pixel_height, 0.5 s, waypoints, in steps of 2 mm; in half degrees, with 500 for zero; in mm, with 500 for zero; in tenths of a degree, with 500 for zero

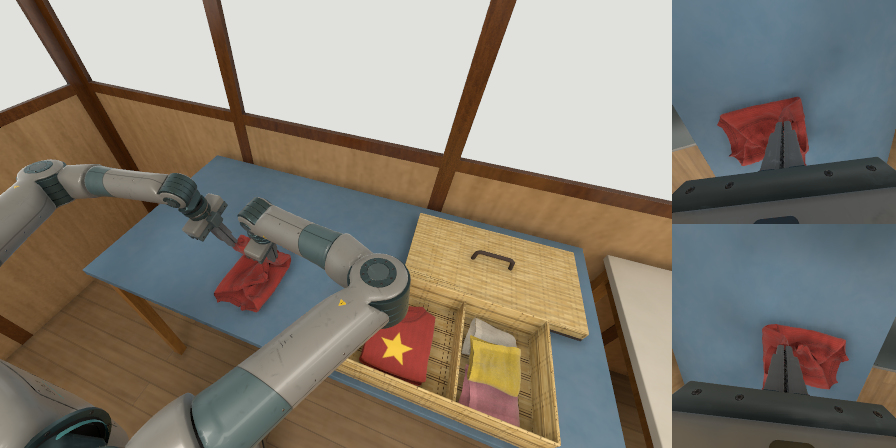R -189 742 571, -5 96 29, -41 25 -88, 3. L -328 741 629, 24 95 17, 38 -26 89, 3. Base. Camera 1658, 1 72 69, 100 -1 0

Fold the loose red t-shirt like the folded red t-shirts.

R268267445522499490503 L227252446521495490503 B500500500
